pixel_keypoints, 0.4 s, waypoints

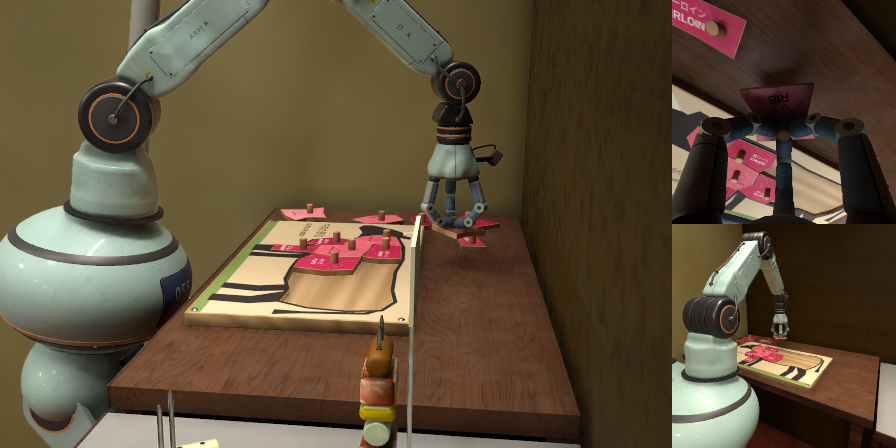R 204 5 1454, 1 97 24, -6 24 -97, 8, tips 0 -14 133, 11 8 133, -7 4 132. Base. Camera 424, 0 -97 -24

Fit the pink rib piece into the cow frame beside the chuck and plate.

R599404489595504485603507492t500515489i480487482m516491485
